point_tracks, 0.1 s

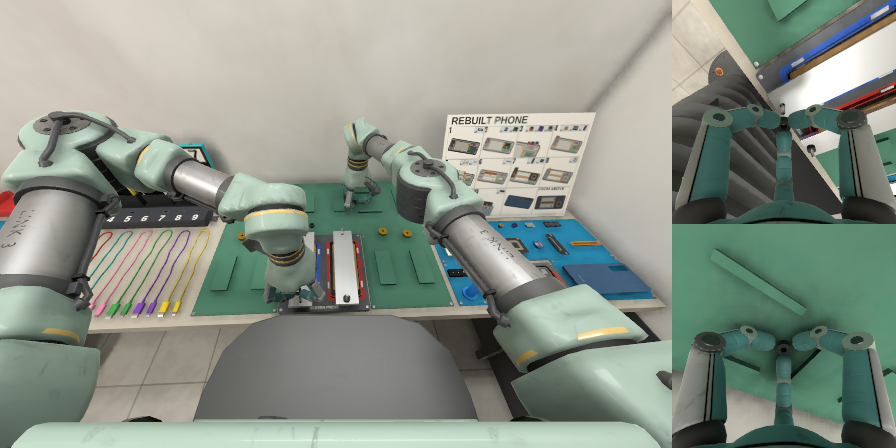R 62 -71 763, 0 67 75, -100 6 -5, 23, tips 0 -20 132, 17 10 132, -17 9 132. L -80 144 474, -1 66 75, -3 -75 66, 12, tips 0 14 132, 12 -7 132, -12 -7 132. Base. Head 0 48. Camera 521, 0 -67 -75
0: (355.8, 172.8, 0.673)
1: (359.5, 201.9, 0.764)
2: (347.1, 202.5, 0.762)
3: (0.000, -0.020, 0.132)
4: (0.017, 0.010, 0.132)
5: (-0.017, 0.009, 0.132)
10: (288.8, 260.6, 0.384)
11: (297.8, 284.3, 0.484)
12: (296.6, 298.5, 0.463)
13: (0.000, 0.014, 0.132)
14: (0.012, -0.007, 0.132)
15: (-0.012, -0.007, 0.132)
base: (0.000, 0.000, 0.000)
head: (-0.001, 0.837)

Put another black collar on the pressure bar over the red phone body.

0: (355.7, 172.8, 0.674)
1: (359.4, 201.9, 0.764)
2: (347.1, 202.5, 0.762)
4: (0.017, 0.009, 0.133)
10: (289.6, 266.0, 0.393)
11: (298.0, 290.8, 0.489)
12: (297.2, 299.7, 0.476)
13: (0.000, 0.012, 0.130)
14: (0.008, -0.005, 0.130)
15: (-0.008, -0.005, 0.130)
